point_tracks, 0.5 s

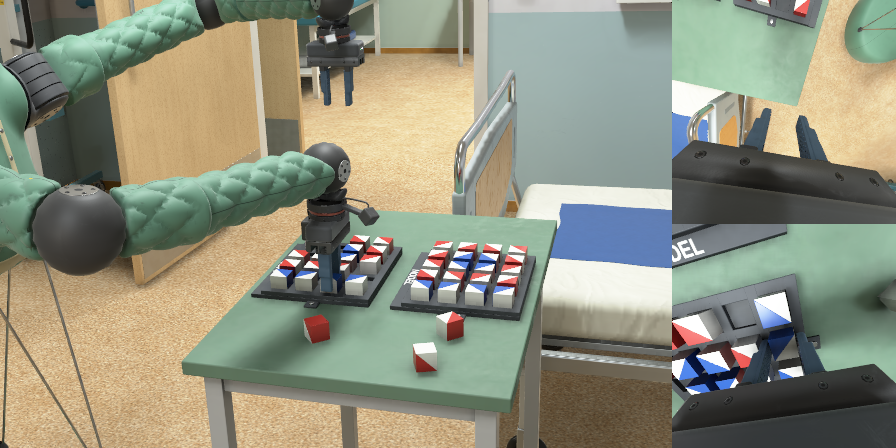R -9 99 1635, 5 94 35, -30 34 -89, 36. L 4 -261 1921, 6 94 34, -95 -6 31, 36. Camera 695, -5 -94 -35
0: (326.5, 215.4, 1.594)
1: (334.6, 272.4, 1.660)
2: (325.0, 284.8, 1.610)
10: (333.9, 41.0, 1.880)
11: (324.5, 98.3, 1.930)
12: (349.8, 98.7, 1.913)

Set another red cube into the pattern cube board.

0: (331.3, 199.1, 1.574)
1: (341.1, 256.6, 1.644)
2: (327.6, 270.6, 1.586)
10: (333.7, 40.9, 1.880)
11: (324.3, 98.2, 1.930)
12: (349.6, 98.6, 1.913)
